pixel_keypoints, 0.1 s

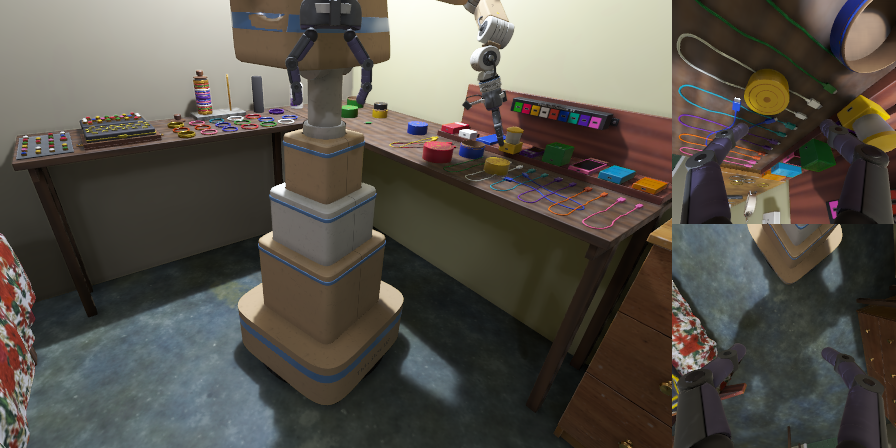R -10 -211 602, -2 87 49, 98 -7 17, 89, tips 0 -53 146, 0 53 146. L 512 -271 1138, 34 88 34, 35 -45 82, 85, tips 0 51 146, 0 -50 147. Base. Camera 1142, 3 -87 -49

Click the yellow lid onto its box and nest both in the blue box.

R494182501459308500526307501t500500500i500500500 L655312501662362504663377497t500500500i500500500 B503494480
